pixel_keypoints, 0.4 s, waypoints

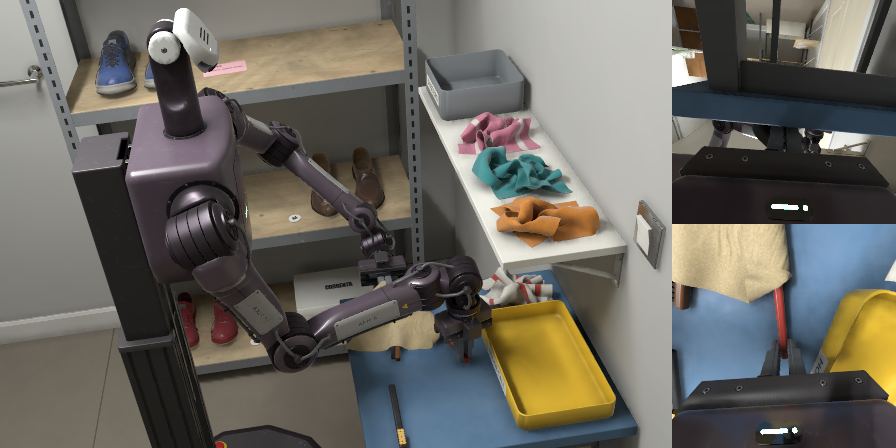R 268 273 1655, 10 81 57, 90 -32 30, 10. L 122 168 1830, 10 56 -82, 99 -12 3, 2. Base. Camera 1207, -9 -82 -57

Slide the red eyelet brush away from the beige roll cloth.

R626633495621700495631694494 L544559500557605500544607500 B500500500
